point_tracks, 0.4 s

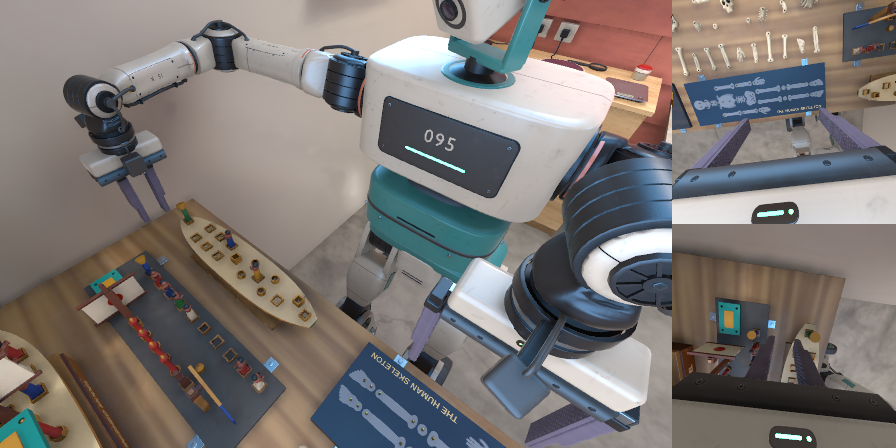R -409 -31 710, -3 69 72, 64 -54 54, 35. L 153 183 353, -3 69 72, -78 -47 42, 128. Base. Camera 644, 3 -69 -72
0: (129.5, 165.2, 0.624)
1: (141.3, 215.7, 0.695)
2: (164.5, 203.1, 0.725)
10: (520.0, 341.4, 0.267)
11: (413.5, 344.8, 0.384)
12: (541.3, 436.6, 0.322)
base: (0.000, 0.000, 0.000)

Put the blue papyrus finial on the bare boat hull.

0: (108.4, 209.3, 0.615)
1: (122.5, 255.8, 0.687)
2: (146.7, 241.3, 0.717)
10: (520.0, 342.0, 0.266)
11: (413.5, 345.1, 0.384)
12: (541.3, 436.9, 0.322)
